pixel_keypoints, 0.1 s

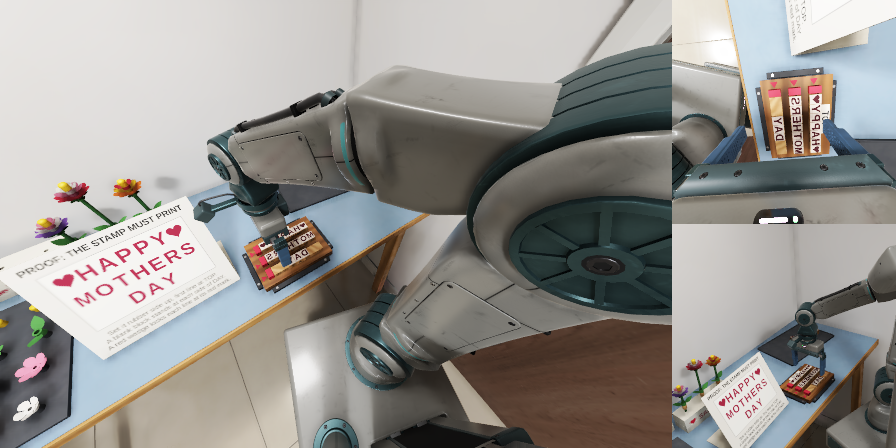R -138 38 499, -1 62 78, -56 -65 51, 110. Camera 533, 0 -62 -79

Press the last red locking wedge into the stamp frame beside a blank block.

R439432501463523500438468501
